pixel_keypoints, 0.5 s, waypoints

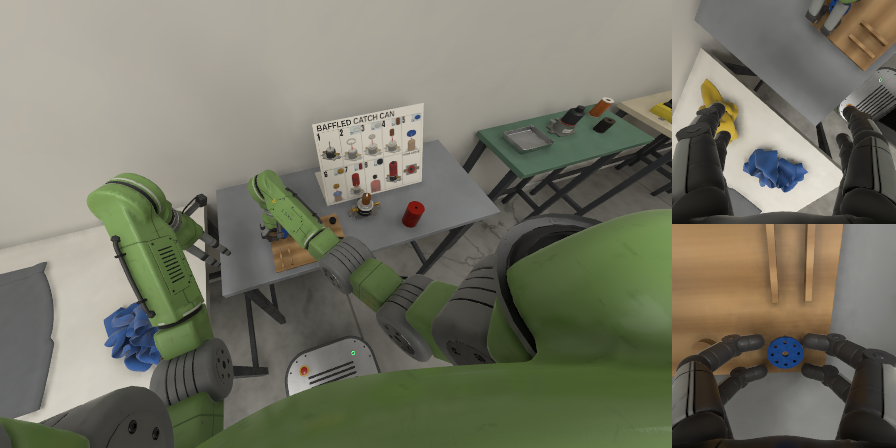R -188 36 833, 0 54 84, -96 23 -15, 37, tips 19 -26 131, 18 26 131, -18 27 130, -18 -27 130. L -360 45 610, -10 32 94, 81 57 -11, 126, tips 18 74 147, 18 -74 147, -18 -74 147, -18 74 147. Base. Head -17 57. Camera 736, 0 -54 -84

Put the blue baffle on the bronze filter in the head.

R440485501453511500441516502t500503499i500495500m500495500r500505500 L339504500 B500500500
